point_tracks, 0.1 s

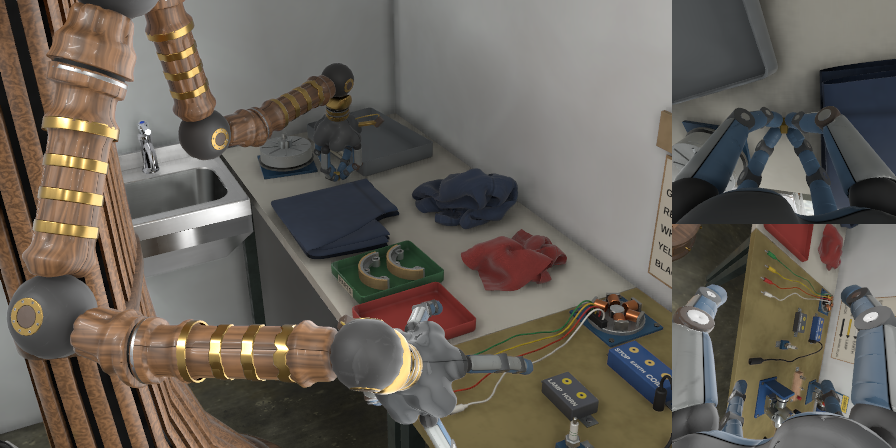R 157 223 1137, 44 28 86, 89 -27 -36, 195, tips 0 -110 179, 109 0 179, 0 109 179, -109 0 179. L 5 -138 2150, 1 75 66, 85 35 -40, 13, tips 0 16 177, 16 0 177, 2 -17 176, -17 1 177. Base. Camera 962, -5 -87 -49
0: (416.8, 371.4, 1.034)
1: (377.0, 396.5, 1.176)
2: (521.2, 365.7, 1.098)
3: (0.000, -0.110, 0.179)
4: (0.109, 0.000, 0.179)
5: (0.000, 0.109, 0.179)
6: (-0.109, 0.000, 0.179)
10: (336.7, 133.9, 2.071)
11: (342.3, 173.1, 2.143)
12: (331.6, 169.0, 2.157)
13: (0.000, 0.016, 0.177)
14: (0.016, 0.000, 0.177)
15: (0.002, -0.017, 0.176)
16: (-0.017, 0.001, 0.177)
base: (0.000, 0.000, 0.000)

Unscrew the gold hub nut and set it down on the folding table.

0: (416.7, 371.2, 1.034)
1: (376.9, 396.4, 1.176)
2: (521.2, 365.5, 1.098)
10: (336.9, 136.5, 2.070)
11: (338.8, 170.6, 2.158)
12: (332.5, 167.6, 2.165)
13: (0.000, 0.005, 0.170)
14: (-0.001, 0.003, 0.167)
15: (-0.004, -0.002, 0.167)
16: (0.000, -0.004, 0.167)
